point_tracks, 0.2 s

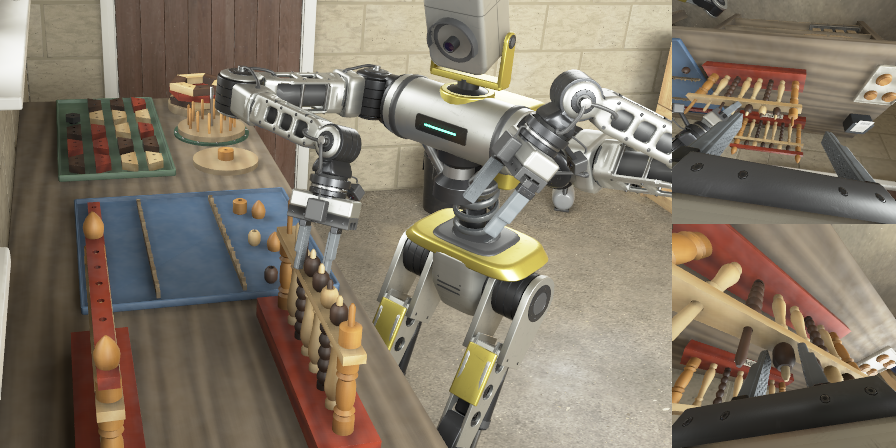R -40 70 1493, -21 97 8, 91 22 -34, 38. L 215 -21 1298, -58 76 29, 11 43 -90, 110. Base. Camera 918, 6 -90 -43
0: (326.2, 194.6, 1.483)
1: (295.9, 260.2, 1.503)
2: (327.3, 268.5, 1.483)
10: (534.7, 144.2, 1.263)
11: (494.0, 228.1, 1.239)
12: (470.8, 191.2, 1.356)
base: (0.000, 0.000, 0.000)

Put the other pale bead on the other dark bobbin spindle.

0: (327.6, 185.9, 1.482)
1: (297.3, 251.6, 1.502)
2: (328.7, 259.7, 1.483)
